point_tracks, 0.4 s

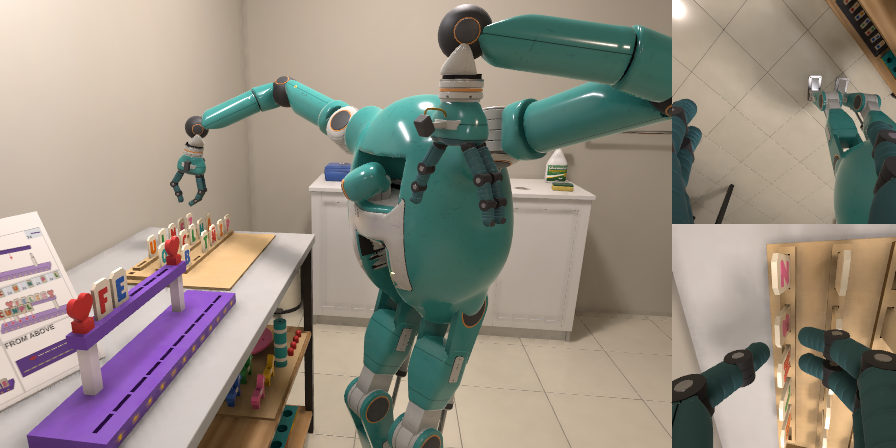R -482 -80 1539, -22 93 29, 97 24 -4, 22, tips 0 -20 145, 12 19 147, -12 19 146. L 172 -30 702, 0 96 27, -57 -23 79, 126, tips 0 75 145, 12 -74 147, -12 -74 147. Base. Camera 488, 0 -96 -27
0: (191.0, 162.4, 1.504)
1: (179.9, 196.8, 1.540)
2: (192.3, 199.8, 1.538)
3: (0.000, -0.020, 0.145)
4: (0.012, 0.019, 0.147)
5: (-0.012, 0.019, 0.146)
10: (457.6, 119.8, 0.669)
11: (416.7, 193.9, 0.759)
12: (492.6, 213.2, 0.644)
13: (0.000, 0.075, 0.145)
14: (0.012, -0.074, 0.147)
15: (-0.012, -0.074, 0.147)
base: (0.000, 0.000, 0.000)

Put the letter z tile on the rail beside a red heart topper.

0: (192.9, 174.1, 1.566)
1: (181.6, 206.5, 1.603)
2: (193.2, 209.8, 1.600)
3: (0.000, -0.019, 0.145)
10: (457.5, 119.8, 0.669)
11: (416.6, 193.9, 0.759)
12: (492.5, 213.2, 0.644)
